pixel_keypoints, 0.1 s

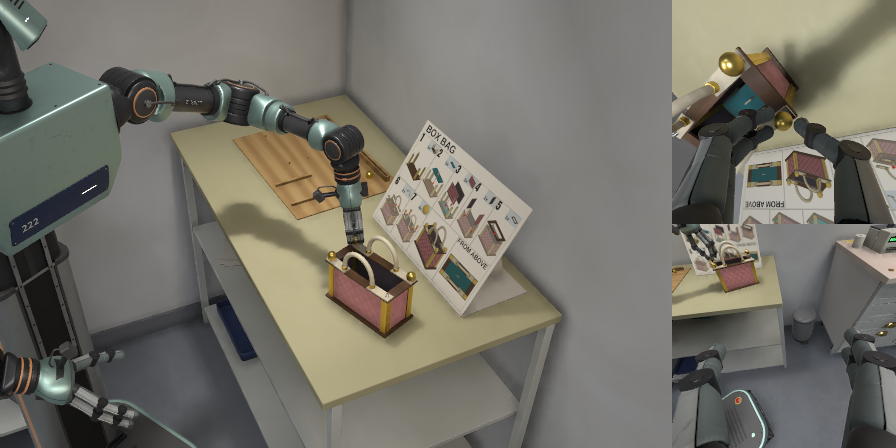R -374 282 1303, 81 22 55, 34 59 -73, 126, tips 0 -75 146, 12 74 147, -12 74 147. L 45 26 1752, 12 85 50, -3 -50 86, 21, tips 0 20 145, 12 -18 146, -12 -19 146. Base. Camera 1251, 1 -78 -62

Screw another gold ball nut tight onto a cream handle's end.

R217729500281694500292788500i500500500m500500500 L512448500513509501523522500t500501500i500499501m500499500 B500500500
